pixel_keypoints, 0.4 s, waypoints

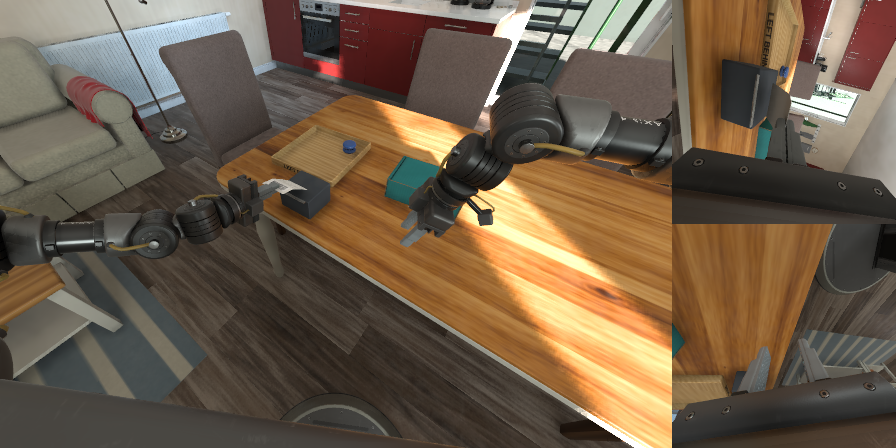R 158 19 563, -34 57 75, -20 74 -65, 40. L -164 -96 668, 56 -44 71, 14 -79 -60, 0. Base. Camera 1342, 0 -66 -75

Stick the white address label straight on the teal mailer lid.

R604460502 L394466465433433466433447473 B500500500
